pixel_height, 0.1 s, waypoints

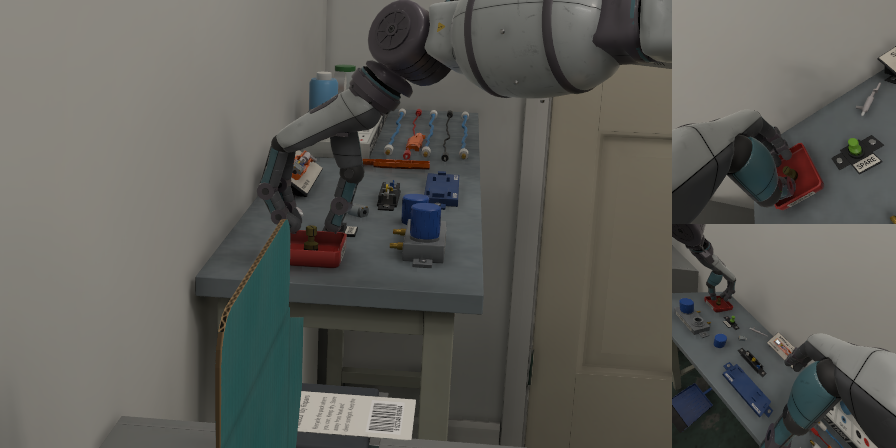R 231 217 1767, 0 100 0, -98 0 -18, 119, tips 21 -14 152, 30 130 154, 6 130 155. L -18 365 1351, 0 100 0, 99 0 -10, 28, tips 21 -34 153, 34 -83 155, 9 -81 154. Base. Camera 418, 1 27 96, 100 -3 0

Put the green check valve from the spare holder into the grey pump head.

R478060201t500500500i500500500 L314192082500498500501i500501499m500498500 B500500500
